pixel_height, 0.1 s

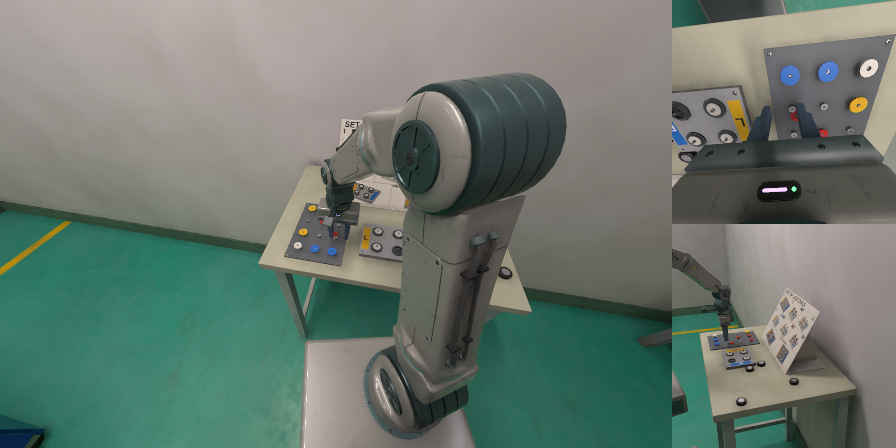R 9 529 437, 1 100 0, -98 1 20, 36. Base. Camera 582, 0 74 67, 100 0 0

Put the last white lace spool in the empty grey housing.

R321235053500500500500 B500500500
